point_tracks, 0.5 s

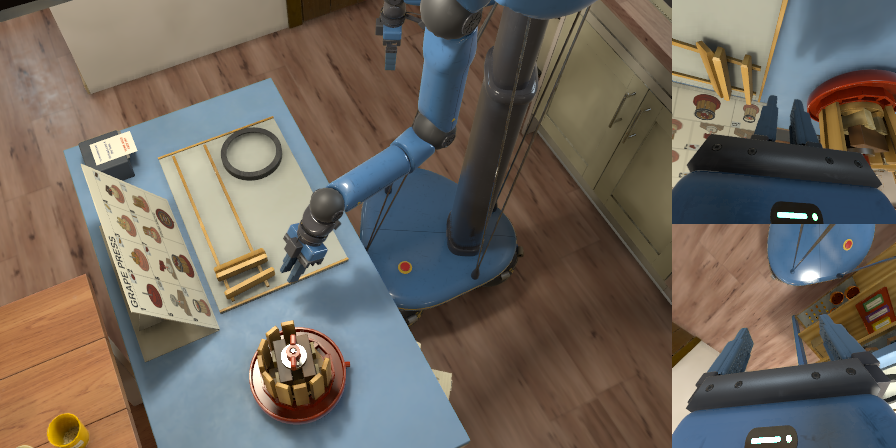R 157 -491 1966, 2 51 86, -7 86 -51, 94. L -108 114 1620, -40 70 60, 56 70 -44, 21. Base. Camera 2355, -2 -51 -86
0: (392.0, 19.7, 1.863)
1: (390.3, 37.3, 1.995)
2: (389.1, 66.5, 1.937)
10: (308.4, 236.6, 1.548)
11: (294.1, 277.7, 1.611)
12: (284.8, 265.0, 1.629)
base: (0.000, 0.000, 0.000)

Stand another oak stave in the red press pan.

0: (391.8, 19.7, 1.863)
1: (390.2, 37.4, 1.995)
2: (389.0, 66.5, 1.937)
10: (290.1, 229.3, 1.603)
11: (275.8, 267.9, 1.669)
12: (267.9, 255.0, 1.687)
